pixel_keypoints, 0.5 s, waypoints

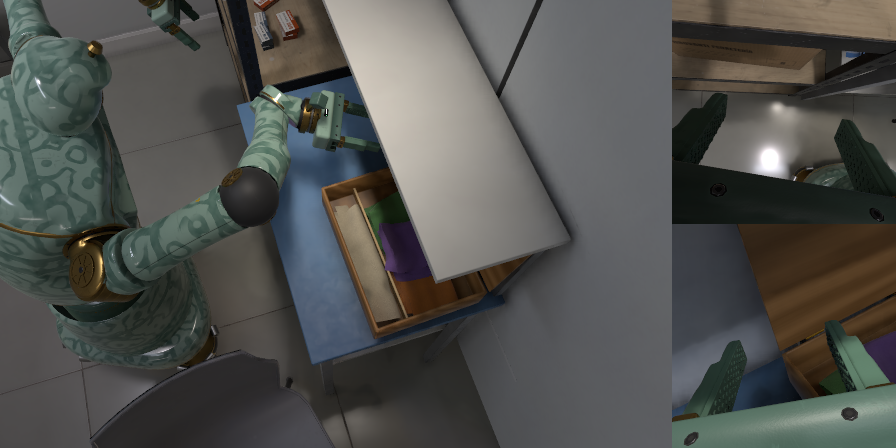R 79 -189 1116, 97 18 18, -9 90 -42, 66. L -355 -484 1380, 47 33 82, 13 89 -43, 90. Base. Camera 1144, 0 -40 -92

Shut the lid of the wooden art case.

R513329516572335504564382505 L323163500
